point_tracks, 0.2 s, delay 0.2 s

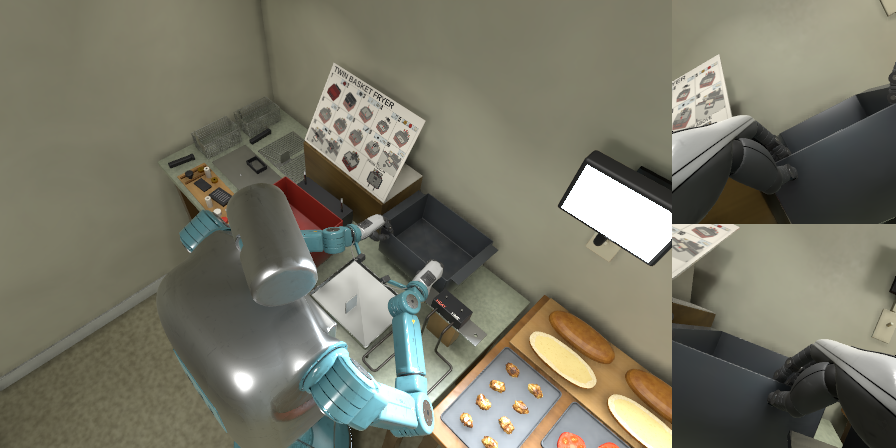R 289 140 1391, 19 0 98, 74 -66 -15, 0, tips 18 37 125, 27 52 125, 5 51 125. L 171 35 1476, 58 35 74, -54 84 2, 0, tips 16 -41 123, 21 -53 125, 5 -53 125. Base. Camera 2139, -1 -62 -78
0: (428.7, 272.3, 1.273)
1: (425.8, 270.1, 1.392)
2: (430.7, 265.9, 1.389)
3: (0.018, 0.037, 0.125)
4: (0.027, 0.052, 0.125)
5: (0.005, 0.051, 0.125)
10: (367.8, 220.8, 1.388)
11: (385.3, 236.3, 1.476)
12: (388.5, 231.2, 1.476)
13: (0.016, -0.041, 0.123)
14: (0.021, -0.053, 0.125)
15: (0.005, -0.053, 0.125)
base: (0.000, 0.000, 0.000)

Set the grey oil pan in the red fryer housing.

0: (435.2, 266.3, 1.226)
1: (432.0, 263.8, 1.345)
2: (437.1, 259.5, 1.341)
3: (0.019, 0.067, 0.111)
4: (0.019, 0.033, 0.115)
5: (0.005, 0.040, 0.119)
10: (371.7, 214.1, 1.338)
11: (390.0, 229.7, 1.427)
12: (393.3, 224.4, 1.427)
13: (0.023, -0.085, 0.092)
14: (0.018, -0.020, 0.104)
15: (0.005, -0.037, 0.114)
